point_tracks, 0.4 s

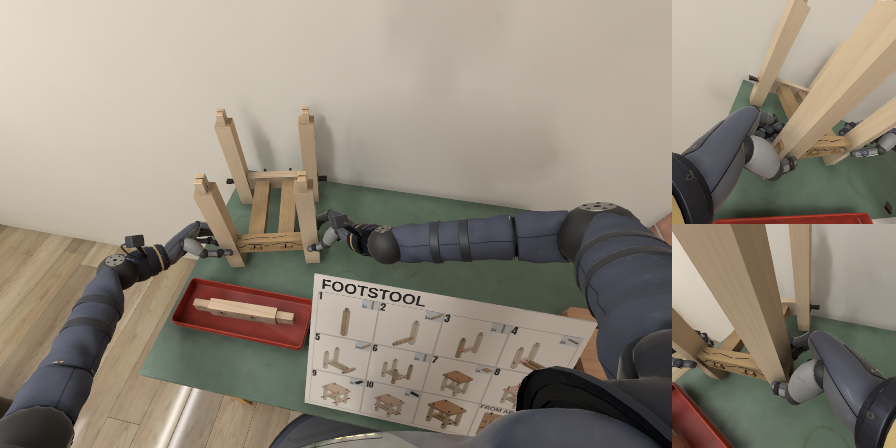R -57 36 754, -71 44 55, -4 -80 59, 30, tips 15 24 124, 24 68 125, 6 69 125, -9 41 57, -21 41 52. L -255 46 752, 91 22 36, 4 80 -59, 30, tips 15 -24 124, 21 -69 125, 3 -69 125, -12 -69 122, -27 -64 109. Base. Head -14 54. Camera 717, 0 -59 -81
0: (347.7, 214.9, 0.688)
1: (311.0, 246.8, 0.739)
2: (311.0, 229.4, 0.769)
3: (0.015, 0.024, 0.124)
4: (0.024, 0.068, 0.125)
5: (0.006, 0.069, 0.125)
6: (-0.009, 0.041, 0.057)
7: (-0.021, 0.041, 0.052)
10: (172.6, 232.1, 0.709)
11: (226.0, 251.4, 0.737)
12: (229.3, 233.8, 0.766)
13: (0.015, -0.024, 0.124)
14: (0.021, -0.069, 0.125)
15: (0.003, -0.069, 0.125)
16: (-0.012, -0.069, 0.122)
17: (-0.027, -0.064, 0.109)
base: (0.000, 0.000, 0.000)
head: (-0.238, 0.935)

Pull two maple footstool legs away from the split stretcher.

0: (347.9, 214.3, 0.687)
1: (311.0, 243.5, 0.742)
2: (311.0, 231.3, 0.763)
3: (0.018, 0.058, 0.111)
4: (0.022, 0.050, 0.119)
5: (0.005, 0.051, 0.118)
6: (-0.010, 0.042, 0.056)
7: (-0.021, 0.041, 0.051)
10: (171.0, 231.6, 0.706)
11: (225.1, 248.2, 0.739)
12: (227.5, 235.8, 0.760)
13: (0.018, -0.058, 0.111)
14: (0.020, -0.049, 0.119)
15: (0.004, -0.058, 0.121)
16: (-0.013, -0.063, 0.120)
